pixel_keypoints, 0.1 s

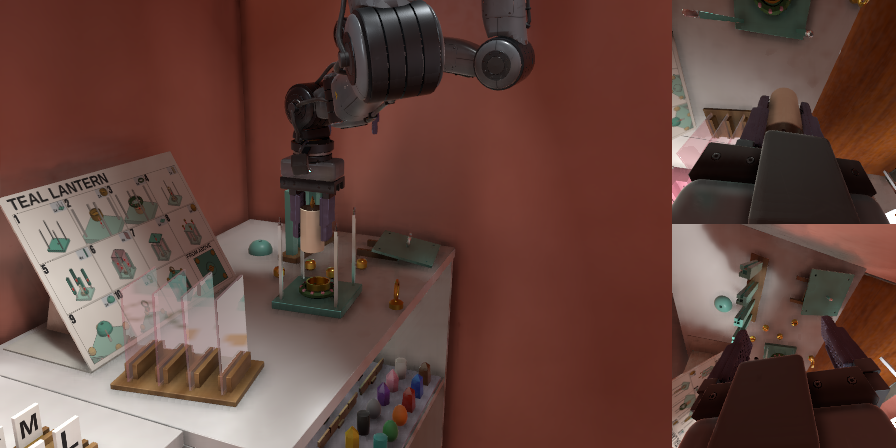R 36 -219 1489, 0 95 30, 100 -1 3, 94. L -39 11 1086, -1 95 30, 93 12 -34, 39. Base. Camera 522, 0 -96 -30

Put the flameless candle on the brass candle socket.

R515277500 L477371537491477538465472534 B500500500
